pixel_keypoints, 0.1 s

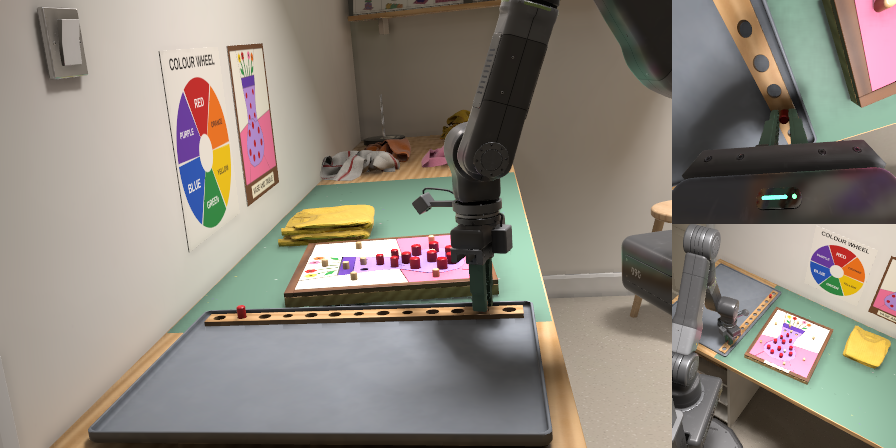R 216 112 1140, 10 97 22, 48 -24 84, 13. Base. Camera 420, -10 -97 -23

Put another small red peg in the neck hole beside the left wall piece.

R640489499641611501647603497
